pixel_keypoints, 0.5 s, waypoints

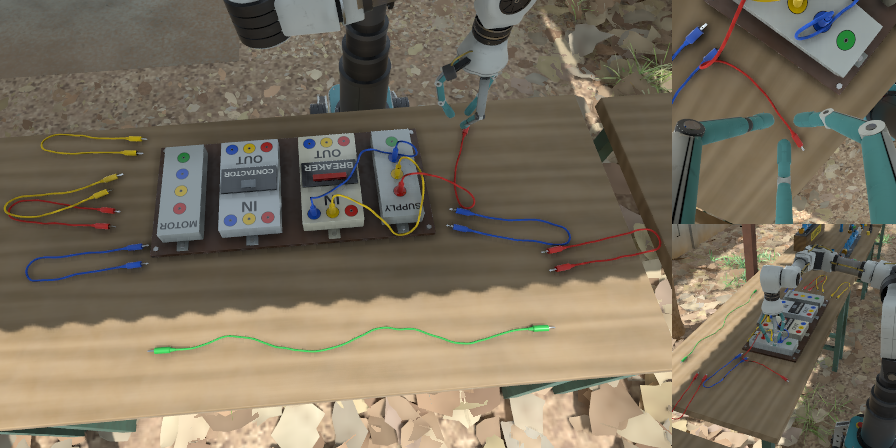R 250 -216 916, 2 44 90, -14 -89 44, 25, tips 0 -19 200, 16 9 199, -16 10 199. Base. Camera 876, -2 -44 -90

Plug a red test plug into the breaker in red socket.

R650283589645349585623337573t500499500i500500500m500500500 B500500500
